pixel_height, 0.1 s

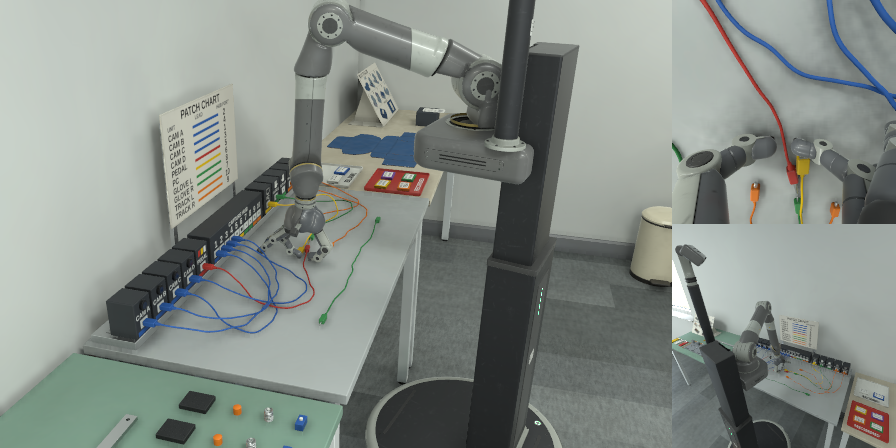R -82 811 1628, -3 99 12, -94 -7 33, 16, tips 0 -21 157, 30 124 157, 0 19 160, -30 125 157. Base. Camera 820, 0 40 92, 100 -1 0

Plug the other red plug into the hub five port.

R304258005500500501501t500499500i500499501m500500500r500499501 B500500500
